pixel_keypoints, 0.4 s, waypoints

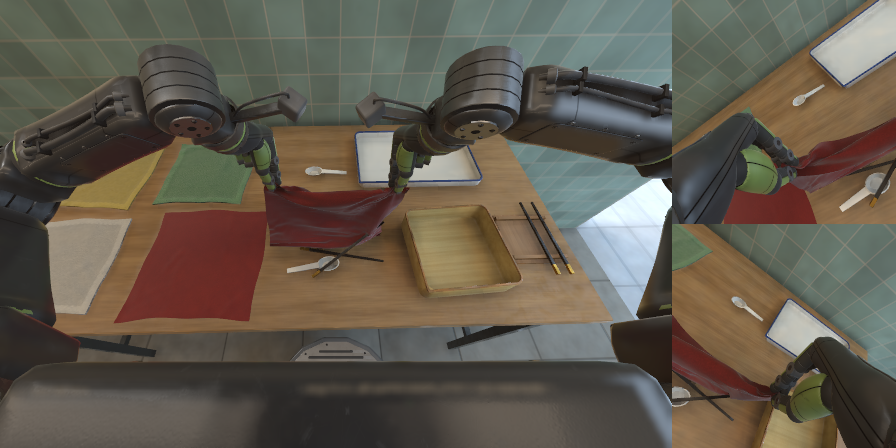R 112 -78 454, -5 64 76, -2 -76 64, 0, tips 13 34 125, 23 46 124, 8 48 125, -10 43 56, -22 42 51. L -119 -81 457, 8 65 76, 1 76 -65, 0, tips 15 -38 125, 24 -48 125, 7 -49 126, -10 -43 56, -22 -42 51. Base. Head 0 57. Camera 585, 0 -54 -84

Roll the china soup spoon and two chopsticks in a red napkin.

R579342501560442497558428505t503522492i498493497m497491495r500500500l500500500 L413340499434440495436427503t502479492i496508496m498509495r500500500l500500500 B500499500 E498499
